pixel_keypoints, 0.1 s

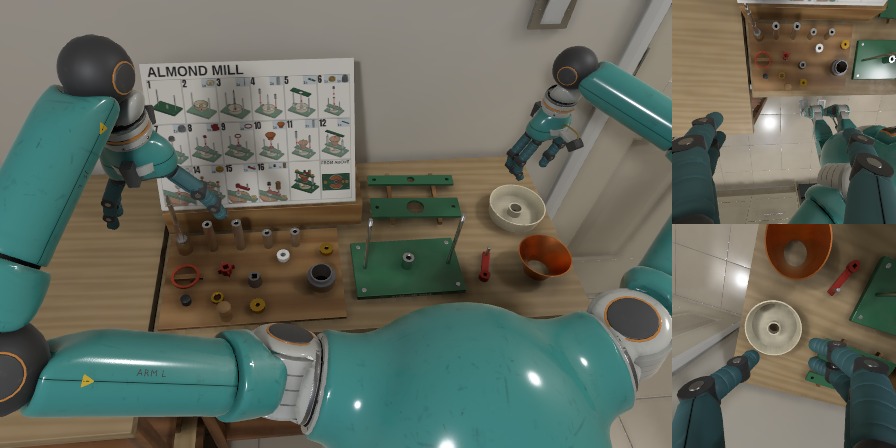R 408 -122 1044, -2 63 77, -90 32 -29, 54, tips 0 -36 145, 12 35 146, -12 35 146. L -238 -16 698, 3 60 80, 100 -4 -1, 126, tips 0 75 145, 12 -74 147, -12 -74 147. Base. Camera 890, 2 -64 -77

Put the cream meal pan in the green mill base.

R713344500707404501677421499t500500500i500500500m500500500 L284394550365478539270477553 B500500500
